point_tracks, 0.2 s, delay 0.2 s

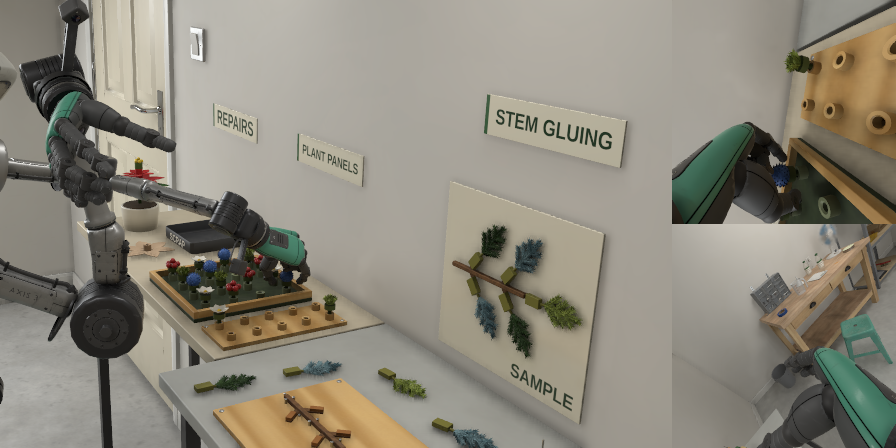R -216 -71 886, 87 45 -19, -37 35 -86, 96, tips 15 -12 123, 21 106 124, 4 106 125, -13 107 122, -28 104 102. L -100 111 1638, -5 61 79, -100 1 -7, 23, tips 15 -20 124, 15 -74 125, 6 -43 71, -10 -41 63, -22 -40 56. Base. Camera 1414, 3 -96 -28
0: (45.3, 110.1, 0.909)
1: (164.1, 143.4, 0.936)
2: (101.5, 173.4, 0.836)
3: (0.015, -0.012, 0.123)
4: (0.021, 0.106, 0.124)
5: (0.004, 0.106, 0.125)
6: (-0.013, 0.107, 0.122)
7: (-0.028, 0.104, 0.102)
10: (285.4, 243.2, 1.543)
11: (274.3, 278.8, 1.637)
12: (296.0, 278.6, 1.640)
13: (0.015, -0.020, 0.124)
14: (0.015, -0.074, 0.125)
15: (0.006, -0.043, 0.071)
16: (-0.010, -0.041, 0.063)
17: (-0.022, -0.040, 0.056)
base: (0.000, 0.000, 0.000)

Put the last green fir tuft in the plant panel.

0: (45.4, 110.1, 0.909)
1: (164.1, 143.3, 0.936)
2: (101.6, 173.4, 0.836)
10: (285.1, 239.9, 1.541)
11: (273.9, 275.8, 1.634)
12: (295.9, 275.6, 1.637)
13: (0.015, -0.021, 0.124)
14: (0.015, -0.075, 0.125)
15: (0.006, -0.043, 0.074)
16: (-0.010, -0.041, 0.065)
17: (-0.022, -0.040, 0.058)
